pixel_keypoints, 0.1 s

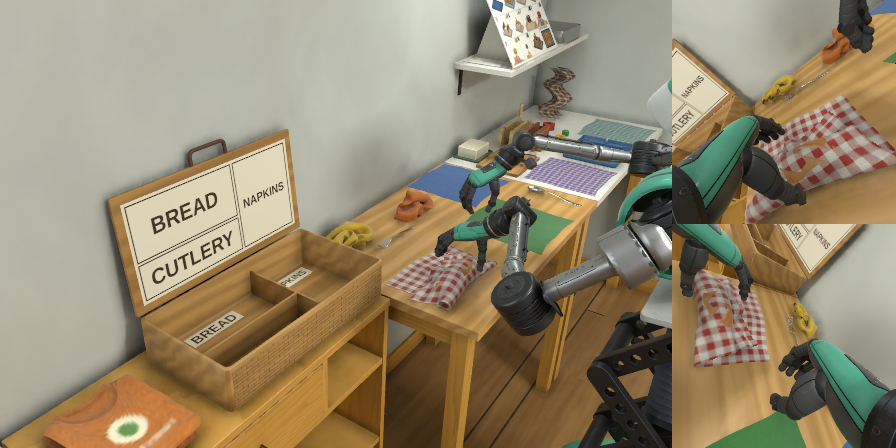R 405 -43 1807, -2 88 47, -99 5 -15, 35, tips 15 22 124, 21 72 125, 4 72 125, -13 72 121, -27 75 109. L 322 87 1642, -13 83 54, 82 40 -41, 90, tips 15 6 124, 21 -99 125, 4 -99 125, -12 -100 121, -28 -100 105. Base. Camera 1712, 0 -89 -46

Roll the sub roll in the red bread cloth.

R647417500652475500631476500t500500501m500500500r500500500l499500500 L641494497646567500606533498t500500500i500500500m500500500r500500500l500500500 B500500500
